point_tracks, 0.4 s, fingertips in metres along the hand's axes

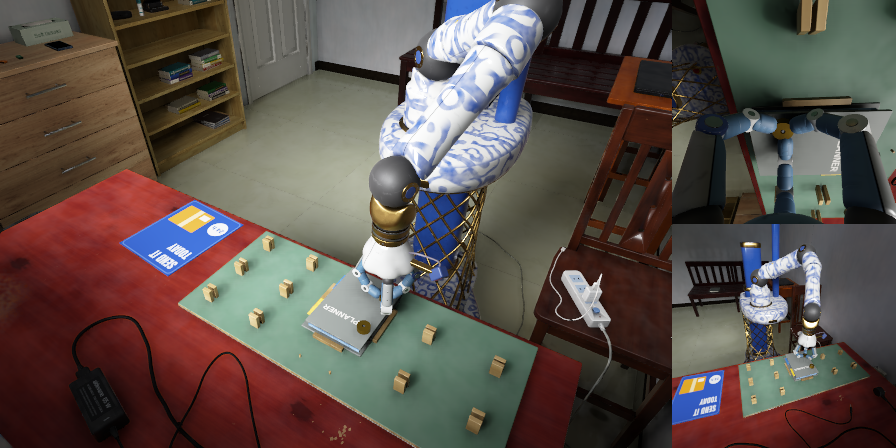R 89 137 778, 2 79 61, -91 27 -32, 17, tips 0 -18 133, 14 8 132, -14 10 133. Base. Camera 1377, -2 -79 -61
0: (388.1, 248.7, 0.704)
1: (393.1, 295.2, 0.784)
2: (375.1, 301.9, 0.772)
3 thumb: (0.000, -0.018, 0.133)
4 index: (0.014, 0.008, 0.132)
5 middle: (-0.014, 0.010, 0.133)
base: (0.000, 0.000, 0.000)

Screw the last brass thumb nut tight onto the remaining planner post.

0: (387.7, 248.4, 0.705)
1: (389.5, 300.2, 0.775)
2: (377.9, 296.2, 0.783)
3 thumb: (0.000, -0.007, 0.126)
4 index: (0.000, 0.000, 0.121)
5 middle: (0.002, -0.001, 0.121)
